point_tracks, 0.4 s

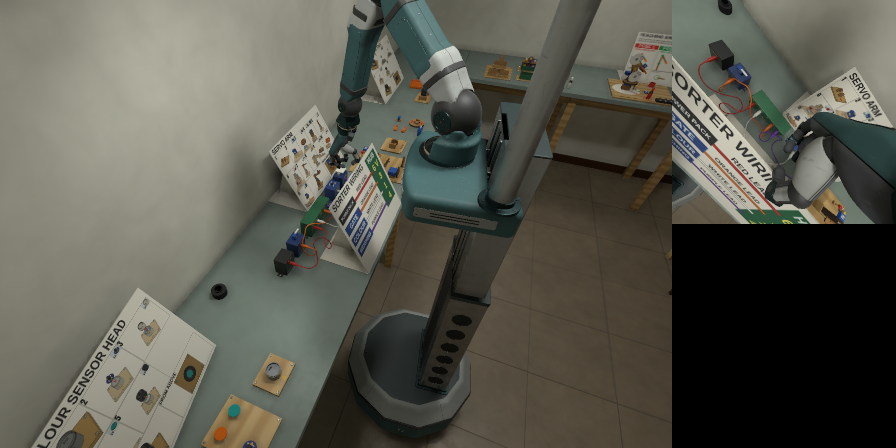R 49 -204 1307, 50 67 55, -82 16 55, 14, tips 17 26 107, 18 68 108, 6 43 76. Base. Camera 1043, 0 -72 -70
0: (331.9, 138.8, 1.241)
1: (353.0, 164.4, 1.297)
2: (344.8, 166.8, 1.316)
3: (0.017, 0.026, 0.107)
4: (0.018, 0.068, 0.108)
5: (0.006, 0.043, 0.076)
base: (0.000, 0.000, 0.000)

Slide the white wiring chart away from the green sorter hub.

0: (331.4, 137.2, 1.237)
1: (352.9, 162.9, 1.293)
2: (344.1, 165.5, 1.314)
3: (0.016, 0.022, 0.107)
4: (0.017, 0.071, 0.108)
5: (0.006, 0.044, 0.074)
